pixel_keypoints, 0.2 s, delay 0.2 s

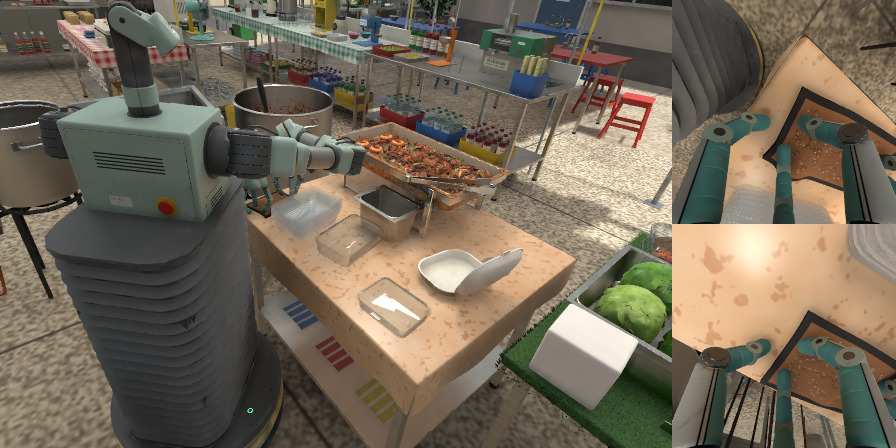R -174 -114 1454, -6 82 56, -70 37 -61, 37, tips 0 -26 146, 23 13 146, -24 14 146. L -280 -57 1360, -5 83 56, -27 -55 79, 37, tips 0 26 146, 23 -13 146, -23 -14 146. Camera 1449, 5 -83 -56

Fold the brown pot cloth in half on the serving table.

R452412498457452496447458501t500508500i495498501m504498501 L418428503420470500421480506t500494500i494503500m505504500
